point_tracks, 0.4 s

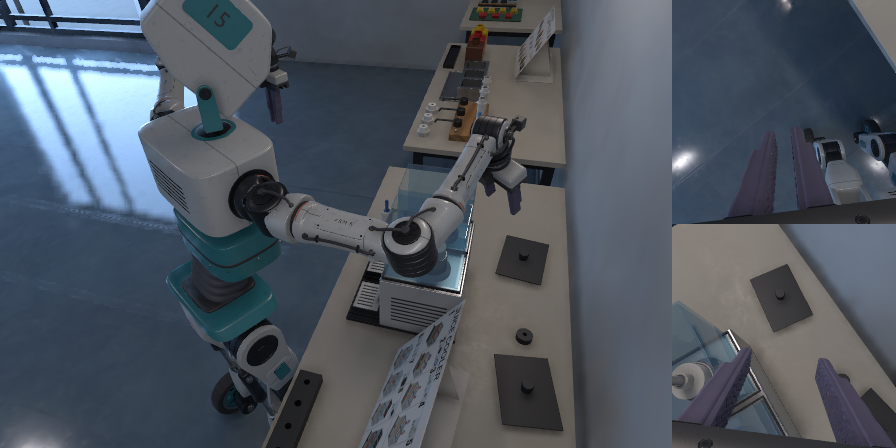R 399 -59 1138, 37 47 80, 54 59 -60, 68. L -194 -346 1561, 7 77 63, 65 45 -62, 16. Base. Camera 1809, -6 -77 -63
0: (496.5, 170.6, 1.042)
1: (488.1, 188.4, 1.165)
2: (515.8, 209.0, 1.112)
10: (270.2, 82.5, 1.485)
11: (278.9, 119.3, 1.549)
12: (272.6, 115.9, 1.572)
base: (0.000, 0.000, 0.000)

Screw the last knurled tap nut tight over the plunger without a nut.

0: (519.8, 209.4, 1.052)
1: (509.4, 223.1, 1.174)
2: (537.6, 245.2, 1.121)
10: (270.2, 82.6, 1.485)
11: (278.8, 119.4, 1.550)
12: (272.6, 116.0, 1.572)
